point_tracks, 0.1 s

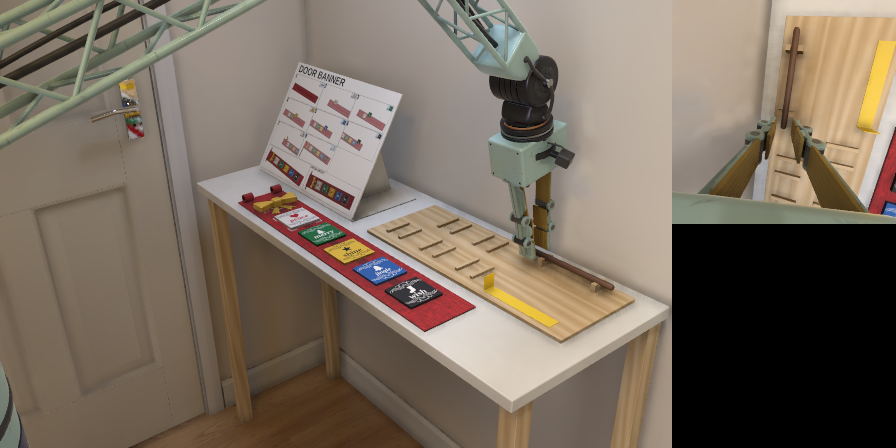R 383 34 1360, 20 82 53, -80 46 -40, 30. Base. Camera 699, -4 -90 -44
0: (530.0, 187.7, 1.297)
1: (542.4, 234.5, 1.370)
2: (524.7, 246.5, 1.350)
base: (0.000, 0.000, 0.000)

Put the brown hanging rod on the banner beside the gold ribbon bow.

0: (530.2, 191.7, 1.301)
1: (542.7, 237.9, 1.375)
2: (525.0, 250.1, 1.355)
